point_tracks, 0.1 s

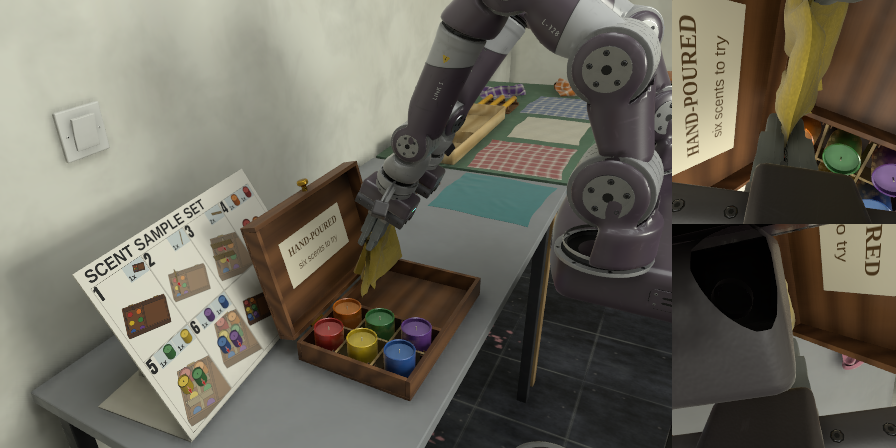R 118 -26 1092, -30 74 60, -81 -53 25, 3. L 61 29 1015, -30 73 62, 81 54 -25, 7. Base. Camera 650, -6 -89 -45
0: (419.0, 160.4, 1.019)
1: (399.9, 212.6, 1.089)
2: (390.3, 206.5, 1.094)
10: (391.7, 188.3, 0.941)
11: (374.2, 242.6, 1.012)
12: (362.2, 234.6, 1.018)
base: (0.000, 0.000, 0.000)

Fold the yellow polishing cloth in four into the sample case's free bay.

0: (418.7, 161.2, 1.020)
1: (399.7, 213.3, 1.090)
2: (389.0, 206.4, 1.096)
10: (391.1, 189.1, 0.942)
11: (373.4, 243.0, 1.013)
12: (361.0, 234.6, 1.020)
